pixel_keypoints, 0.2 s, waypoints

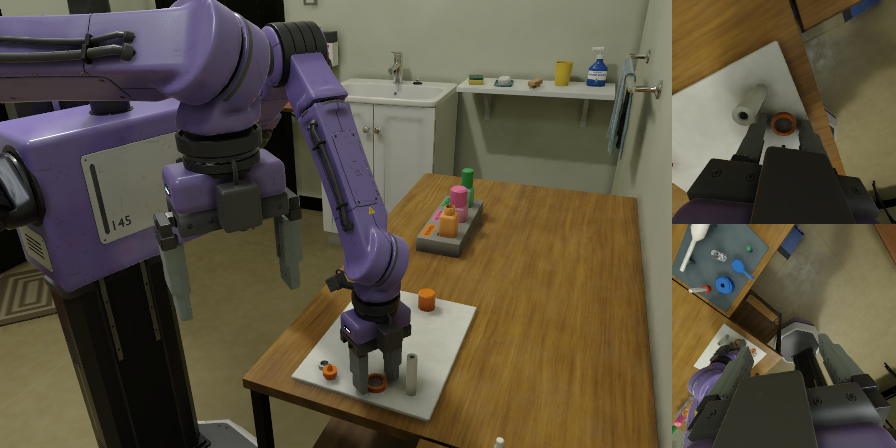R -92 59 506, 3 90 43, -89 22 -40, 94. L 62 235 830, 3 90 43, -87 24 -44, 47. Base. Camera 595, -3 -90 -43

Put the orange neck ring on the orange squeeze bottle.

R386412500457567502342618500 L539631503520739503556715503 B500500500
